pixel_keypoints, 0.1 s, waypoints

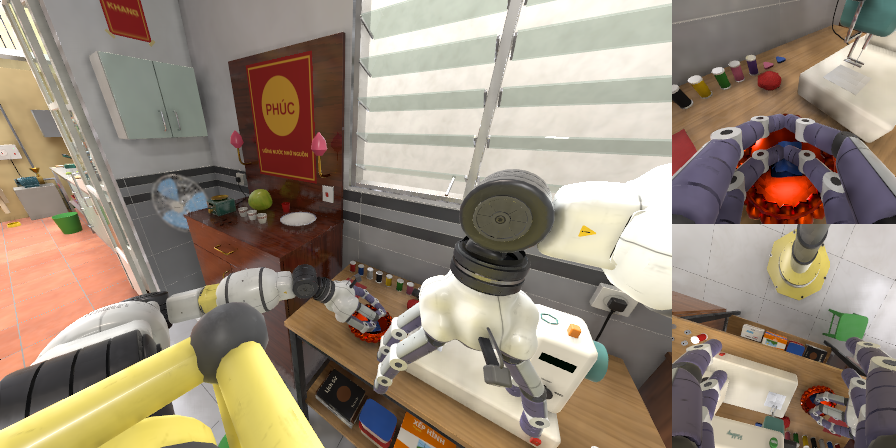R 202 289 405, 0 91 41, -97 -11 24, 202, tips 30 -117 235, 29 116 235, -29 116 235, -29 -116 235. L 155 360 882, 77 50 39, 20 40 -90, 0, tips 29 10 234, 29 -8 235, -29 -9 234, -29 9 234. Camera 1500, 0 -91 -41

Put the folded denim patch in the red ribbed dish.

R625666500 L516612491539631491537626491t500507499i500493498m500494498r500506498
